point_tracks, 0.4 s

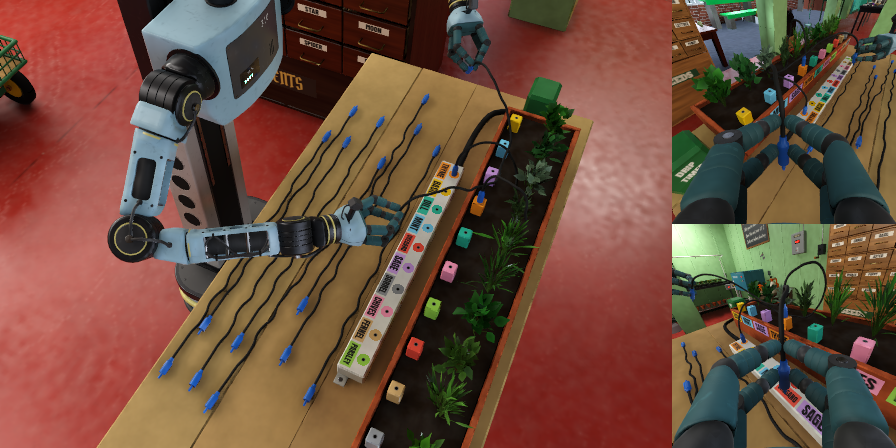R 121 -14 1302, 91 -17 38, 34 81 -47, 1, tips 19 -10 130, 19 7 129, -19 12 130, -19 -12 130. L 327 -390 1510, 14 98 -13, -99 13 -10, 2, tips 18 8 132, 19 -10 132, -19 -13 131, -19 11 131. Base. Camera 1202, 0 -59 -81
0: (340.9, 226.1, 1.256)
1: (391.1, 212.3, 1.307)
2: (395.1, 220.6, 1.297)
3: (0.019, -0.010, 0.130)
4: (0.019, 0.007, 0.129)
5: (-0.019, 0.012, 0.130)
6: (-0.019, -0.012, 0.130)
10: (462.1, 14.8, 1.525)
11: (466.2, 61.9, 1.509)
12: (474.9, 60.9, 1.511)
13: (0.018, 0.008, 0.132)
14: (0.019, -0.010, 0.132)
15: (-0.019, -0.013, 0.131)
16: (-0.019, 0.011, 0.131)
base: (0.000, 0.000, 0.000)

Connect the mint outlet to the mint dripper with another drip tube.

0: (355.0, 223.3, 1.321)
1: (404.8, 206.9, 1.357)
2: (408.4, 214.1, 1.347)
3: (0.019, -0.002, 0.126)
4: (0.019, -0.005, 0.122)
5: (-0.019, -0.004, 0.123)
6: (-0.019, 0.005, 0.122)
10: (459.5, 30.2, 1.548)
11: (472.7, 68.5, 1.497)
12: (480.5, 66.9, 1.500)
13: (0.018, -0.009, 0.124)
14: (0.019, 0.012, 0.121)
15: (-0.019, 0.010, 0.121)
16: (-0.019, -0.010, 0.121)
